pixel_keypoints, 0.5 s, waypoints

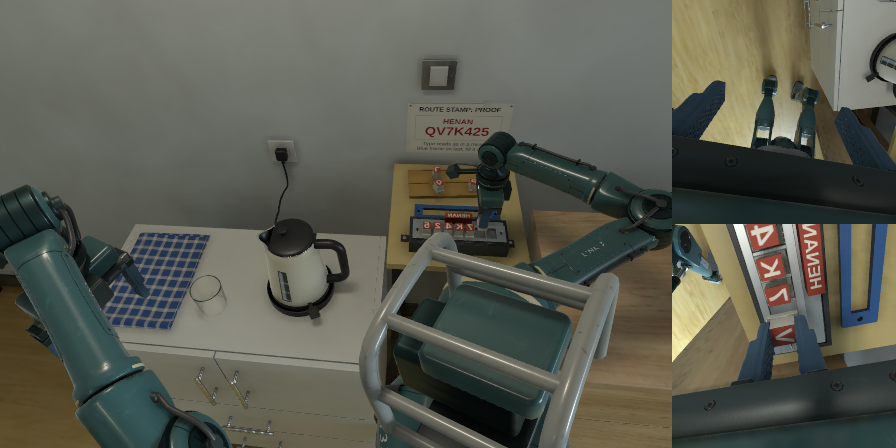R 352 -12 1103, 9 67 74, 13 -74 66, 22. L -313 136 635, 8 67 74, 47 -68 56, 110. Base. Camera 934, -8 -67 -74

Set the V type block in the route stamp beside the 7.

R651447516644505521643496508 L229569500 B500500501
